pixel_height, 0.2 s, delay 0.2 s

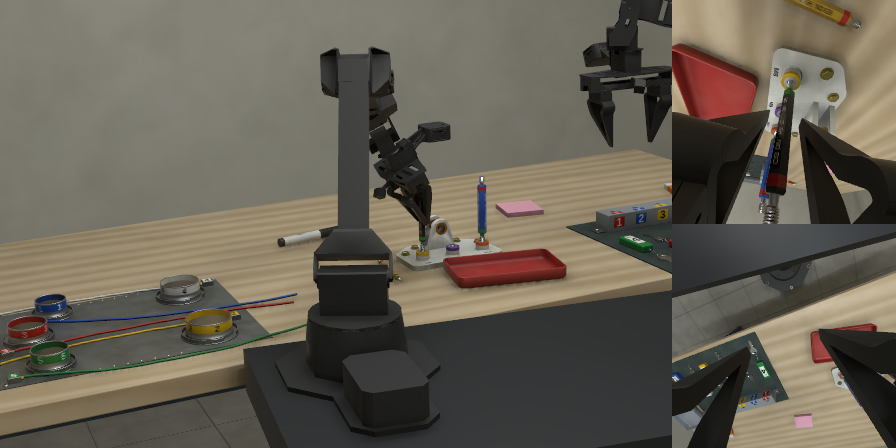R 441 383 1712, 2 100 -3, -96 1 -28, 66. L 128 547 1884, 42 90 14, -35 1 94, 29. Camera 638, -1 28 96, 100 4 0

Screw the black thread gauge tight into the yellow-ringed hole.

R629136255500500500500 L420213094499439500500
